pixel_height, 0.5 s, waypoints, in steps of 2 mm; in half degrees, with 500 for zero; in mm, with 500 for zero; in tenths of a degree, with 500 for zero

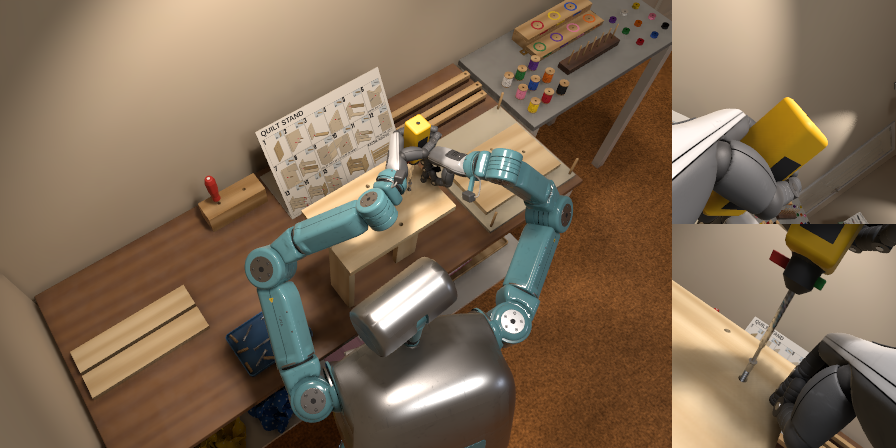R 191 1212 838, -36 93 4, -62 -27 73, 0, tips 21 44 80, 17 49 125, 6 44 74. L 191 1033 835, 90 -5 44, 44 -2 -90, 0, tips 16 -37 120, 20 -51 121, 5 -40 117. Base. Camera 2397, -2 86 51, 100 2 0

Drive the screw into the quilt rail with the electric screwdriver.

R423181586498500497500t500501500i499508502m500500500 L434135676500500497500t499480493i499519491m500506496 B500500500
